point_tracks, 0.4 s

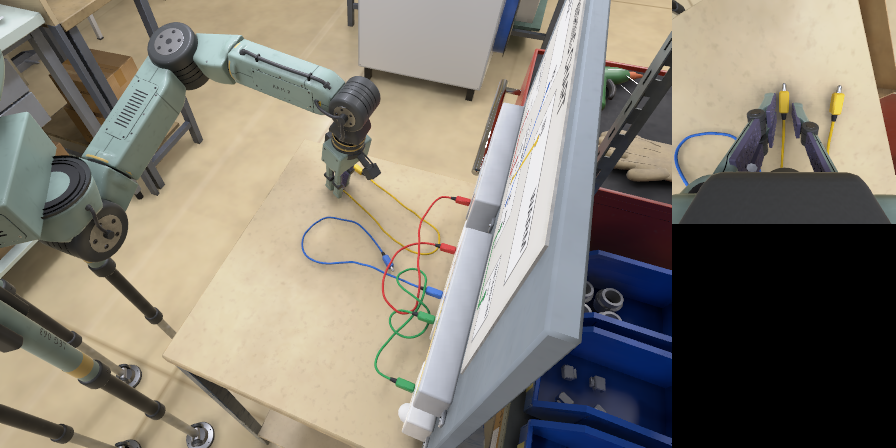R 9 -90 924, -9 46 88, 74 -56 37, 20. Base. Camera 716, -4 -59 -81
0: (345.1, 148.7, 0.818)
1: (332.1, 186.9, 0.917)
2: (345.5, 177.3, 0.932)
base: (0.000, 0.000, 0.000)

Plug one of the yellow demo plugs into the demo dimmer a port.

0: (345.1, 148.7, 0.818)
1: (335.4, 184.5, 0.921)
2: (342.2, 179.7, 0.928)
